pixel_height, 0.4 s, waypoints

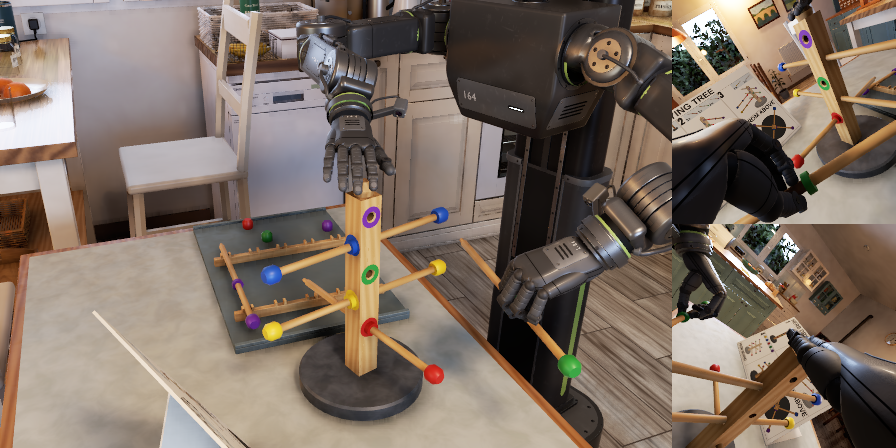R 33 354 808, 1 93 -36, 2 -36 -93, 24, tips 46 87 62, 22 120 82, 3 128 86, -15 122 82, -34 103 71. L 212 435 661, -25 95 18, 93 19 30, 4, tips 12 -19 106, 18 -35 97, 4 -37 96, -8 -29 83, -18 -34 80. Base. Camera 611, 0 44 90, 100 0 0

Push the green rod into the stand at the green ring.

R360208242506500500485i482488509m521473518r500500500l500499501 L481342185485467513496t501486497i499503498m500502499r500500500l501500500 B500500500
